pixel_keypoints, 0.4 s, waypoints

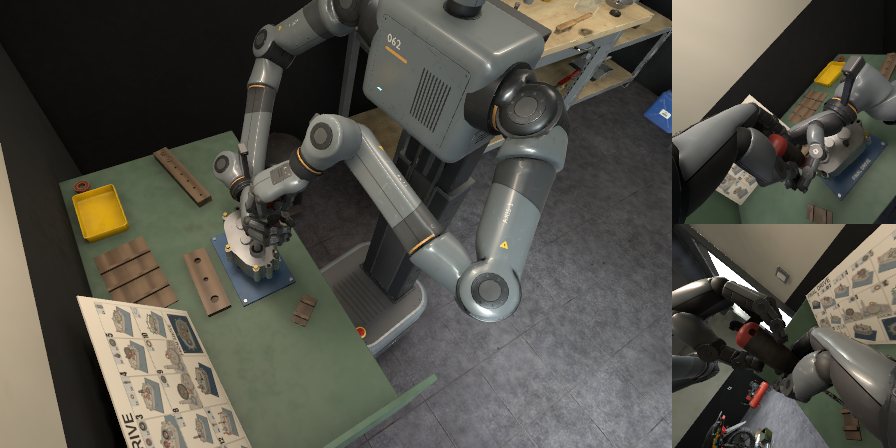R -106 5 860, 93 35 -14, -37 75 -55, 4, tips 17 37 123, 24 57 125, 6 57 125, -14 57 121. L -128 -34 822, -10 56 82, 96 -16 22, 28, tips 17 -24 124, 26 -71 125, 6 -67 125, -13 -40 67. Base. Camera 1807, 10 -57 -82

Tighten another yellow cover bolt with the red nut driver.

R400473500451498498448506502t500500500i500500500m500500500r500500500 L435414501444470499429477501t501489498i500506499m500504498r500500495 B500500500
